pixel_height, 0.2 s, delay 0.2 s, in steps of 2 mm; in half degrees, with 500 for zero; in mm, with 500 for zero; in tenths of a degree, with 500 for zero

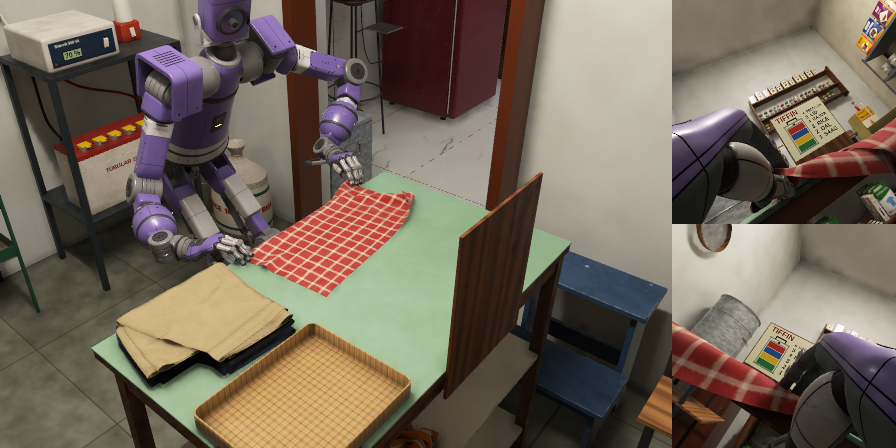R -260 984 1350, 80 53 -27, 51 -85 -17, 48, tips 15 19 124, 21 84 125, 4 81 126, -13 76 122. L 30 961 1716, 35 53 -77, -21 85 49, 0, tips 15 -49 124, 20 -64 126, 4 -60 126, -12 -53 120. Base. Camera 1766, -1 54 84, 100 2 0

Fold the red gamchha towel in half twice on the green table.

R241259395508500524489t501505499i500491500m500495499r500497499 L351184403500500500500t505468483i500521492m500511495r500501500 B500500500
